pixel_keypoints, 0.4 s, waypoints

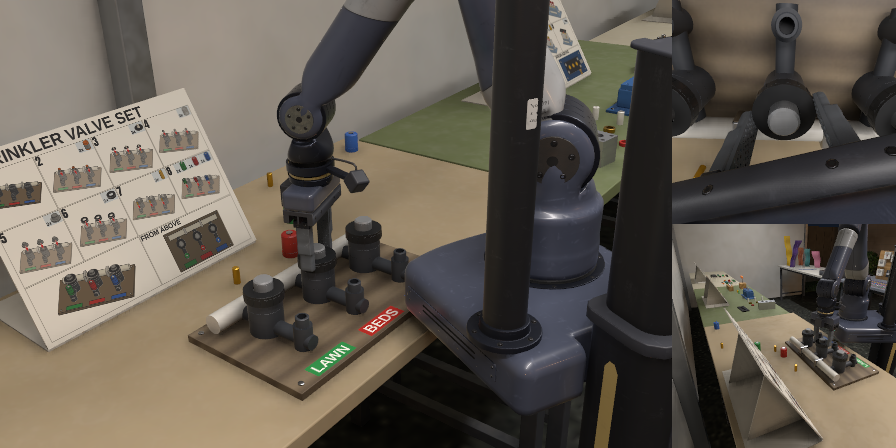R -29 43 1174, 5 89 44, -36 43 -83, 57. Base. Camera 646, -5 -89 -44

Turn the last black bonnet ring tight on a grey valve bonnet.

R475433500500536481458547521 B500500500
